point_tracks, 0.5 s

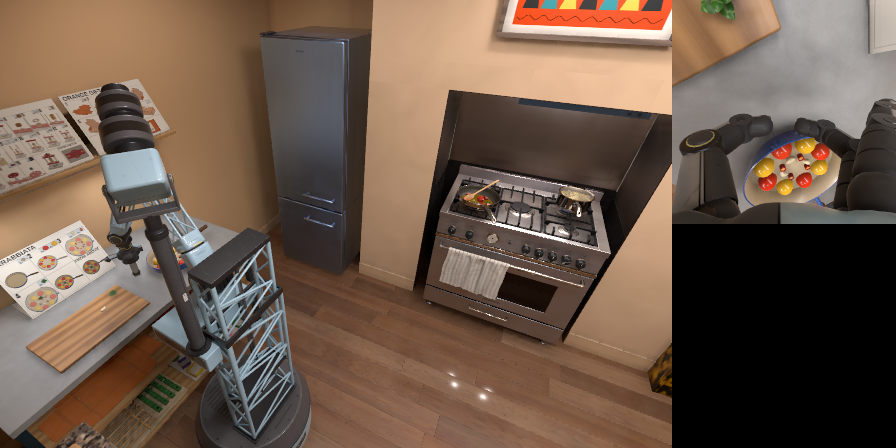R -1048 232 1789, -16 68 72, -56 -66 50, 26, tips 0 -26 158, 30 118 163, 0 23 160, -30 125 157. Base. Camera 1288, 0 -82 -57
0: (128.0, 253.3, 1.702)
1: (135.6, 270.6, 1.777)
2: (133.3, 264.2, 1.800)
3: (0.000, -0.026, 0.158)
4: (0.030, 0.118, 0.163)
5: (0.000, 0.023, 0.160)
6: (-0.030, 0.125, 0.157)
base: (0.000, 0.000, 0.000)

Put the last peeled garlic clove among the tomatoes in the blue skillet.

0: (112.1, 261.5, 1.646)
1: (121.7, 279.1, 1.721)
2: (125.4, 271.5, 1.751)
4: (0.030, 0.120, 0.160)
